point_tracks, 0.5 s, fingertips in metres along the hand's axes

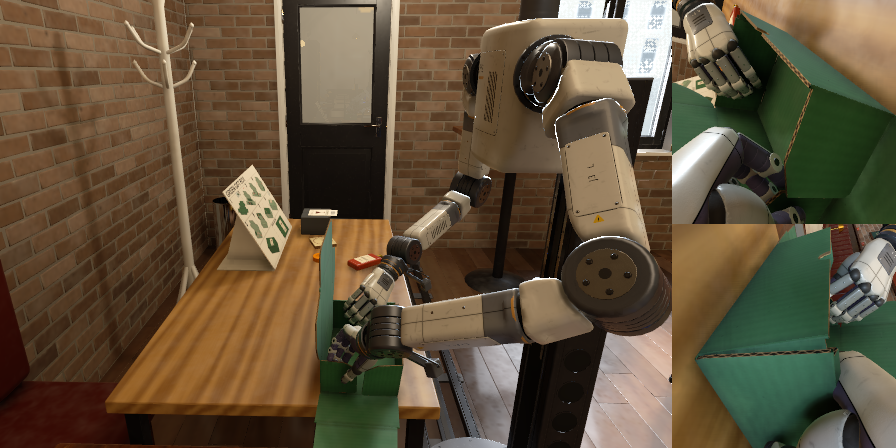R 49 239 1094, -66 71 23, -11 21 -97, 4, tips 14 35 124, 22 53 124, 4 55 124, -12 57 122, -26 58 109. L 19 298 871, -51 78 36, -17 32 -93, 0, tips 18 -41 124, 25 -54 125, 4 -53 124, -13 -52 122, -28 -52 109. Base. Camera 1413, 0 -95 -33
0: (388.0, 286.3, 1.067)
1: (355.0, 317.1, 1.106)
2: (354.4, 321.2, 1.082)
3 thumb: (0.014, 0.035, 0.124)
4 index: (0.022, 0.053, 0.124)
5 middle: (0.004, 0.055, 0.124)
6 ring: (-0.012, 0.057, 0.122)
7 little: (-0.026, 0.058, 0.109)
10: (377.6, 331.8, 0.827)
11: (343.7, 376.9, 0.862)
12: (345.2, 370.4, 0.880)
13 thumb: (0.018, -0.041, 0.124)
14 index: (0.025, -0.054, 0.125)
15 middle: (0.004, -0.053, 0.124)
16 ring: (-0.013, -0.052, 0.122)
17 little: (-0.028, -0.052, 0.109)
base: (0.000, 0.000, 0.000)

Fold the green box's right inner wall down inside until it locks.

0: (387.9, 287.6, 1.069)
1: (352.3, 316.4, 1.105)
2: (351.9, 319.8, 1.085)
3 thumb: (0.018, 0.065, 0.110)
4 index: (0.020, 0.042, 0.119)
5 middle: (0.004, 0.052, 0.122)
6 ring: (-0.012, 0.053, 0.120)
7 little: (-0.027, 0.054, 0.109)
10: (377.4, 332.1, 0.829)
11: (343.8, 377.2, 0.863)
12: (345.3, 370.7, 0.882)
13 thumb: (0.017, -0.067, 0.111)
14 index: (0.020, -0.035, 0.116)
15 middle: (0.004, -0.050, 0.123)
16 ring: (-0.013, -0.049, 0.120)
